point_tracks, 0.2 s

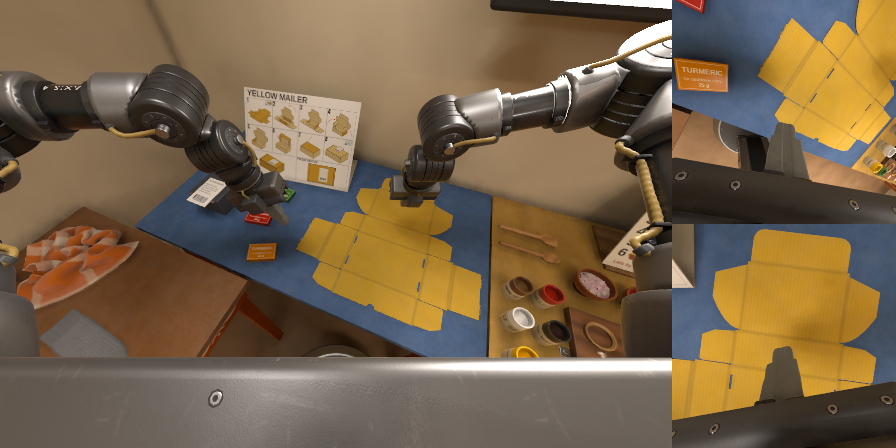R 196 -63 640, 6 27 96, 100 1 -7, 0. L -127 -12 533, 34 56 76, 94 -18 -29, 0. Base. Head 0 54. Camera 625, 0 -58 -81
0: (415.5, 182.5, 0.524)
1: (400.2, 201.1, 0.640)
2: (407.3, 201.1, 0.639)
10: (249.9, 183.0, 0.442)
11: (285.3, 217.1, 0.530)
12: (278.0, 218.7, 0.536)
base: (0.000, 0.000, 0.000)
head: (0.001, 0.951)

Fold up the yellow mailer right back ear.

0: (415.5, 182.6, 0.524)
1: (400.1, 201.1, 0.640)
2: (407.3, 201.2, 0.639)
10: (249.7, 183.1, 0.442)
11: (285.2, 217.2, 0.530)
12: (277.9, 218.7, 0.536)
base: (0.000, 0.000, -0.115)
